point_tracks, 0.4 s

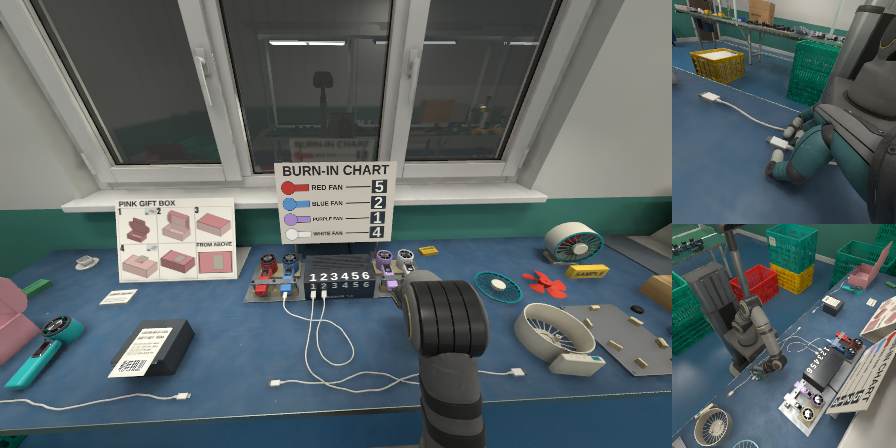R 311 365 584, 57 68 46, 7 53 -85, 12, tips 14 22 90, 14 57 91, 5 37 62. Base. Camera 617, 0 -85 -53
0: (437.6, 343.3, 0.529)
1: (451.0, 356.5, 0.598)
2: (457.5, 369.7, 0.570)
3: (0.014, 0.022, 0.090)
4: (0.014, 0.057, 0.091)
5: (0.005, 0.037, 0.062)
base: (0.000, 0.000, 0.000)

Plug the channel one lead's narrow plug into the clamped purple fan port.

0: (437.5, 343.7, 0.529)
1: (451.6, 358.3, 0.596)
2: (456.6, 368.5, 0.574)
3: (0.014, 0.027, 0.090)
4: (0.014, 0.052, 0.091)
5: (0.005, 0.037, 0.063)
